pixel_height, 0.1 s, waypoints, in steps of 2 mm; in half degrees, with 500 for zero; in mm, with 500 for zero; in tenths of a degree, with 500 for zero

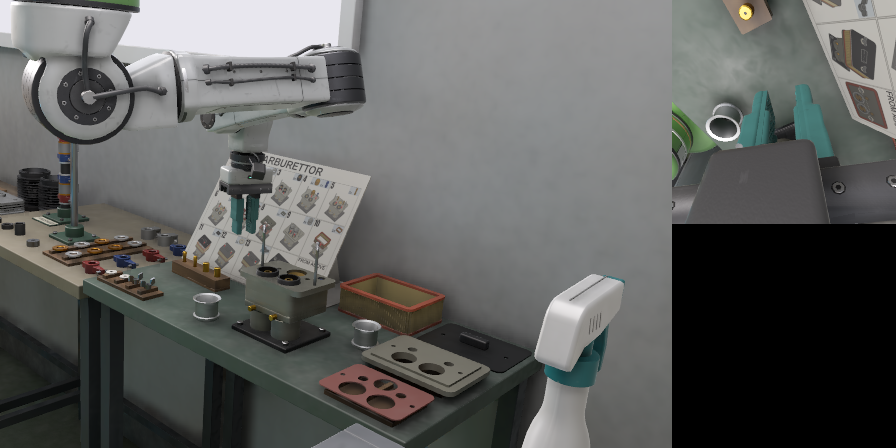R -157 358 1352, 0 100 0, 85 0 53, 20. Base. Camera 1306, 2 24 97, 100 -8 0

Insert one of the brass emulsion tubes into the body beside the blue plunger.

R227228467500474501500 B500500500
